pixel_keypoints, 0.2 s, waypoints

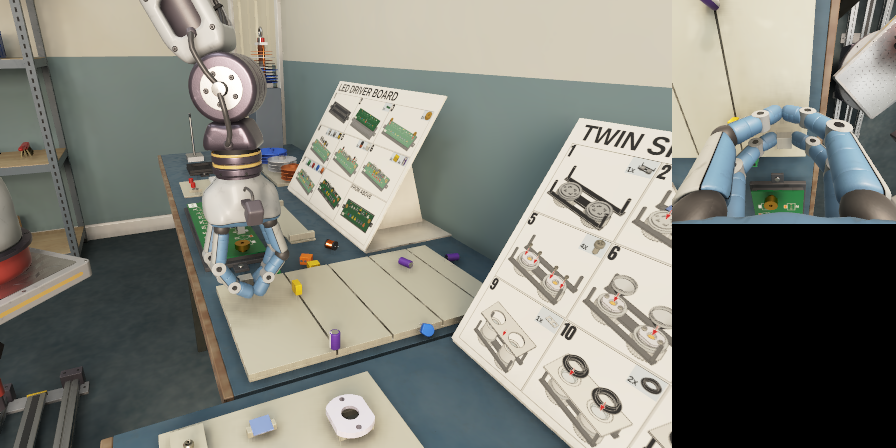R -117 79 592, 2 94 34, -91 15 -38, 0, tips 18 -8 144, 18 5 143, -18 15 146, -18 -15 146. Base. Camera 339, 0 -93 -37

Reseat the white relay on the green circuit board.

R410439474426563494411568491t500501500i500497499m500488495r500513495 B500500500
